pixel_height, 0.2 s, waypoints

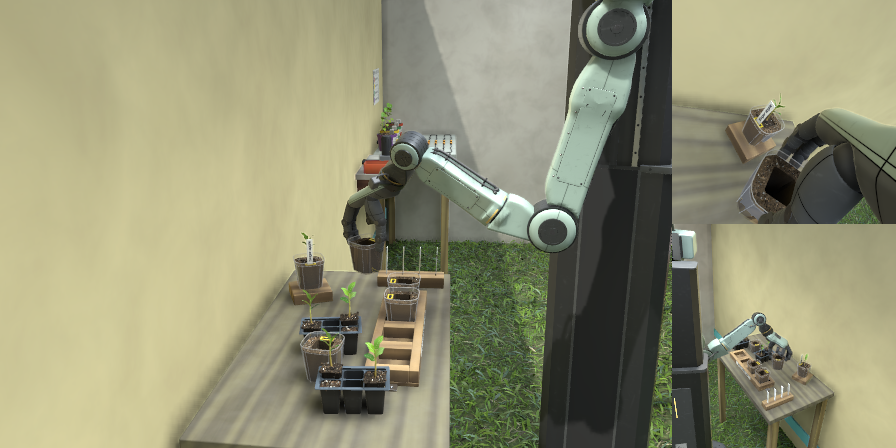R 58 460 1476, 0 100 1, -65 -1 76, 69, tips 19 13 149, 31 100 150, 8 100 150, -14 52 68. Base. Camera 633, -1 27 96, 100 3 0

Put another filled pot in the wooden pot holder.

R368242181499462500485t501508499i499496500m500496499r500499501 B500500500
